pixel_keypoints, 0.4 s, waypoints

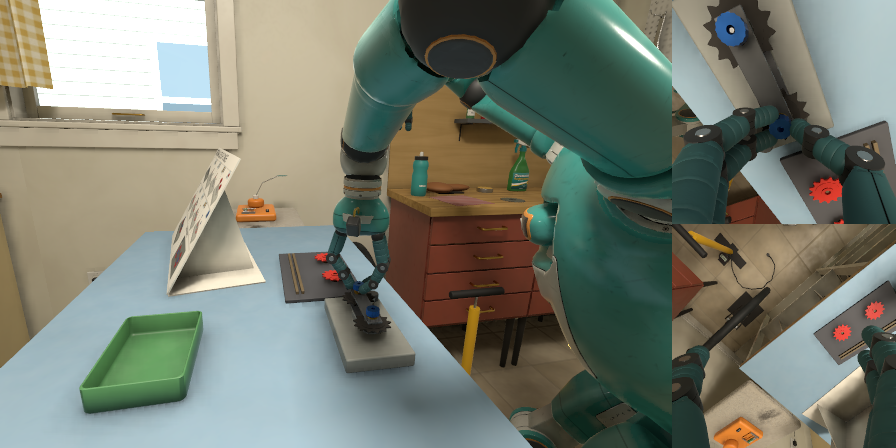R 168 -253 869, -3 97 26, -42 22 -88, 126, tips 0 -75 146, 12 74 147, -12 74 147. L 36 97 576, -3 96 26, -96 -10 25, 8, tips 0 13 145, 12 -13 146, -12 -13 146. Base. Camera 318, 3 -97 -26

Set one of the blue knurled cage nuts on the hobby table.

R568275500571352500557349500 L525481497516588479525583513t500489495i500507497m500507498 B500500500
